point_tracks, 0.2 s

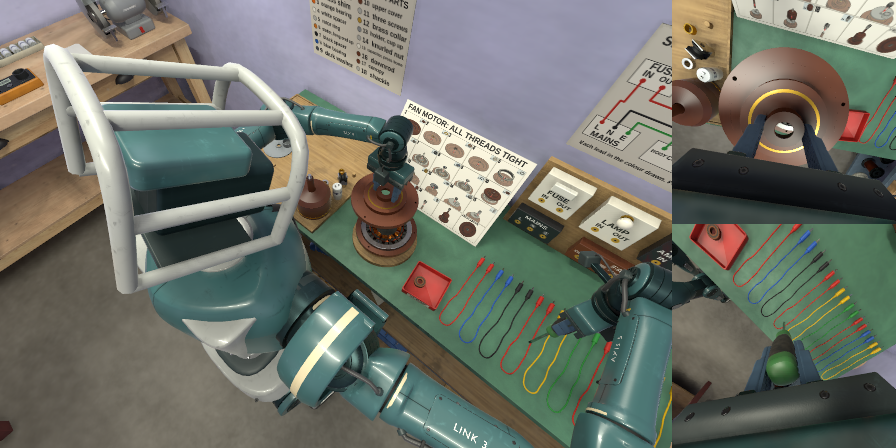R 459 201 630, 3 52 85, 94 -31 16, 29. L 137 -89 876, 2 52 85, 74 57 -36, 51. Base. Camera 928, -3 -52 -85
0: (610.6, 306.6, 0.527)
1: (557.2, 329.0, 0.626)
2: (577.5, 320.1, 0.633)
10: (390.3, 160.6, 0.773)
11: (395.3, 197.4, 0.863)
12: (374.8, 183.8, 0.889)
base: (0.000, 0.000, 0.000)

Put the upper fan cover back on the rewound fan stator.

0: (610.9, 306.8, 0.526)
1: (563.3, 326.5, 0.627)
2: (571.8, 322.8, 0.630)
10: (396.3, 169.0, 0.766)
11: (399.5, 204.3, 0.857)
12: (381.6, 192.5, 0.879)
